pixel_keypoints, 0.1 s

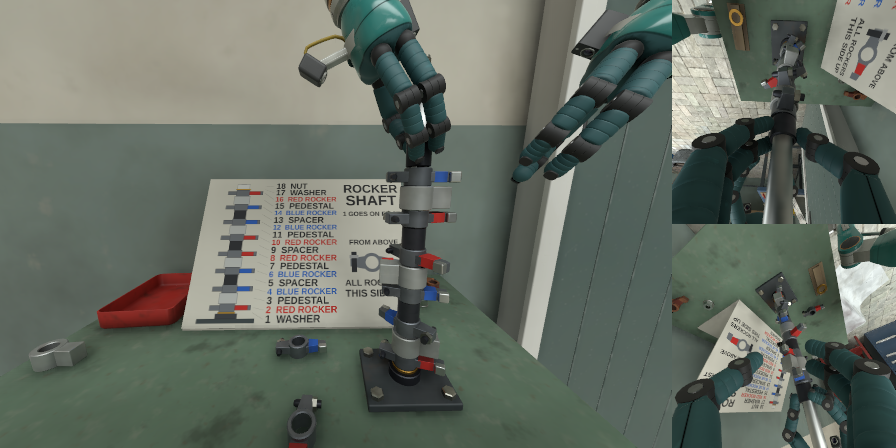R 205 -62 229, -56 78 27, -42 1 -91, 43, tips 0 -30 145, 12 29 146, -12 30 146. L 90 -86 247, 44 89 15, 1 -17 99, 18, tips 0 19 145, 12 -18 146, -12 -15 146. Base. Head 0 11. Camera 262, 0 -98 -19

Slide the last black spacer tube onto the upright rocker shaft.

R808234499687419507712395489t500500500i500500500m500500500 L536218498577385470584379530t500489496i500508497m500508497 B500500500
